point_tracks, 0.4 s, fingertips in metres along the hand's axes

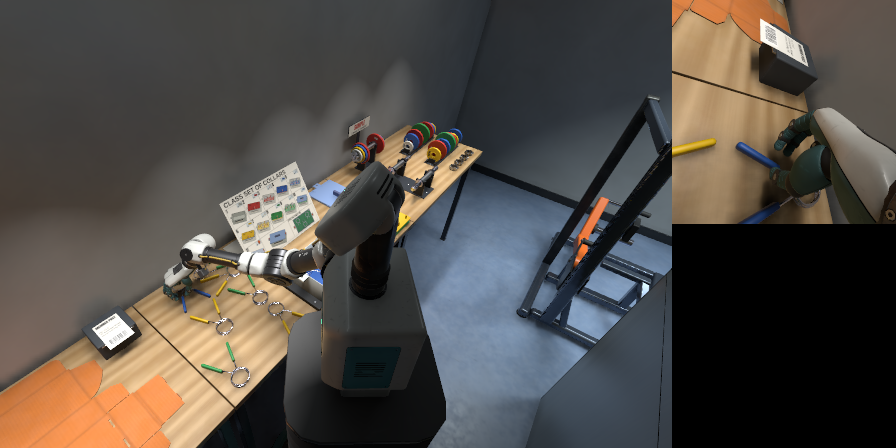R -559 255 1274, -9 76 64, -90 22 -38, 21, tips 15 29 125, 24 65 125, 7 65 125, -10 41 66, -22 39 60. Base. Camera 1099, 5 -75 -65
0: (173.3, 271.1, 1.196)
1: (186.3, 291.8, 1.282)
2: (174.1, 295.2, 1.266)
3 thumb: (0.015, 0.029, 0.125)
4 index: (0.024, 0.065, 0.125)
5 middle: (0.007, 0.065, 0.125)
6 ring: (-0.010, 0.041, 0.066)
7 little: (-0.022, 0.039, 0.060)
base: (0.000, 0.000, 0.000)

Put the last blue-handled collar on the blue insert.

0: (174.5, 275.3, 1.209)
1: (187.4, 295.5, 1.294)
2: (175.3, 298.9, 1.279)
3 thumb: (0.014, 0.029, 0.124)
4 index: (0.024, 0.064, 0.125)
5 middle: (0.007, 0.064, 0.126)
6 ring: (-0.010, 0.041, 0.065)
7 little: (-0.021, 0.039, 0.060)
